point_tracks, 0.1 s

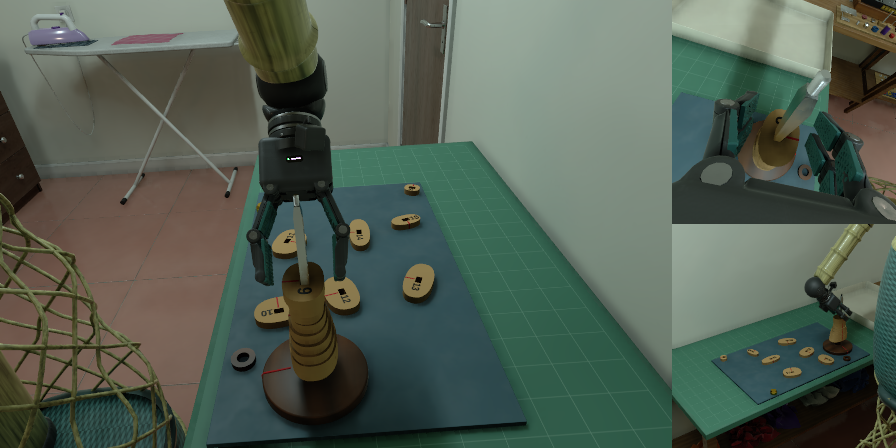R -38 49 489, 7 97 -22, -100 7 -1, 69. Camera 498, -5 -84 -54
0: (295.8, 164.5, 0.515)
1: (341.2, 264.7, 0.490)
2: (260.5, 270.2, 0.489)

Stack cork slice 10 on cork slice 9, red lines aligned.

0: (295.7, 145.1, 0.522)
1: (339.2, 243.4, 0.496)
2: (259.7, 247.9, 0.497)
